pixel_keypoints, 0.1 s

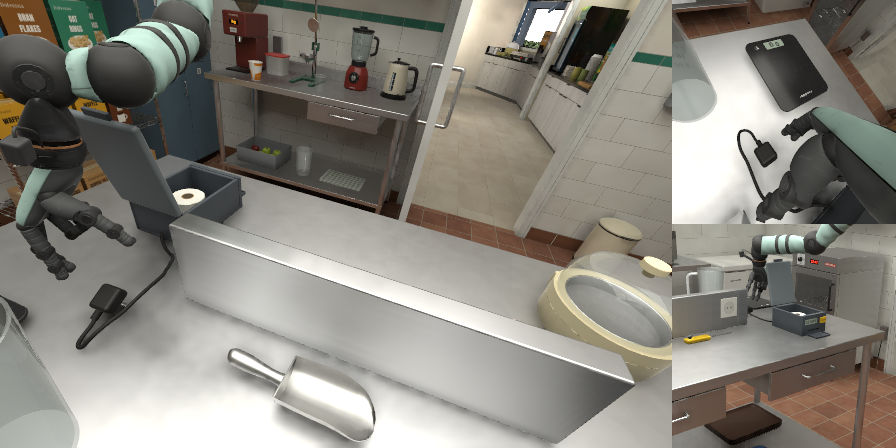R -354 43 445, 39 76 51, -91 40 10, 96, tips 15 -8 124, 26 102 126, 5 105 125, -11 40 66, -27 37 59. Base. Camera 441, 12 -81 -57

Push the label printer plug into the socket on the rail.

R188445504287530509231565499t500513500i499491500m500489500r500500500l500500500
